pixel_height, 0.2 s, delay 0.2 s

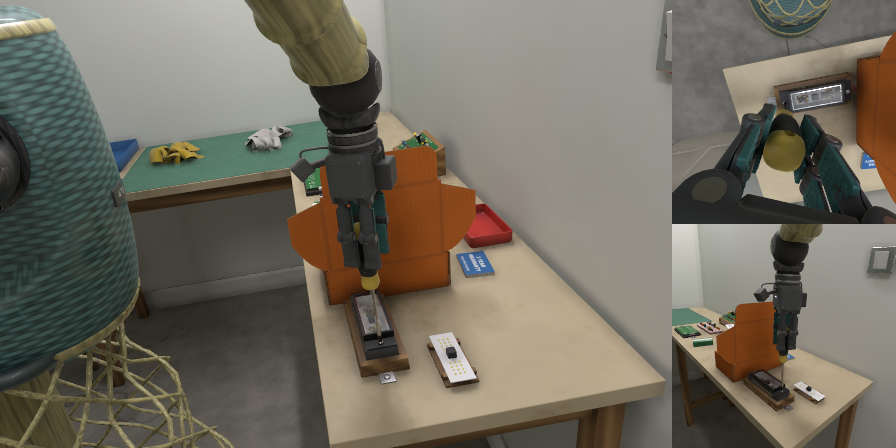R 1 339 640, 1 100 1, 34 -2 94, 31. Camera 549, -5 42 91, 99 12 0

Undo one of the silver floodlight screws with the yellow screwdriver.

R366250207499435500491
